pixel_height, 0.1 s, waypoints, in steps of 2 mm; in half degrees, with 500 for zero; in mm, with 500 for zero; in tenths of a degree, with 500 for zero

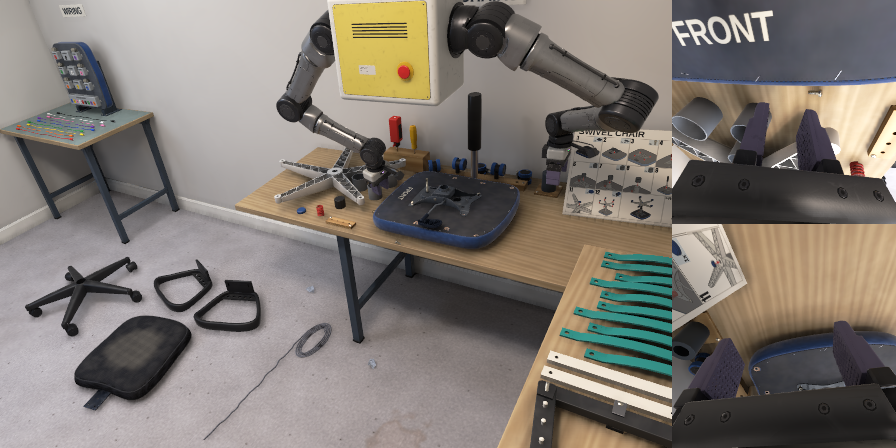R 604 811 1475, 0 100 -1, -54 -1 -84, 90. L 43 899 1695, 8 97 22, -76 20 -61, 31. Base. Camera 1640, -7 52 85, 99 14 0

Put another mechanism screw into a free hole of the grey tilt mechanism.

R556173414500502500500 L377189363478470504500 B500500500
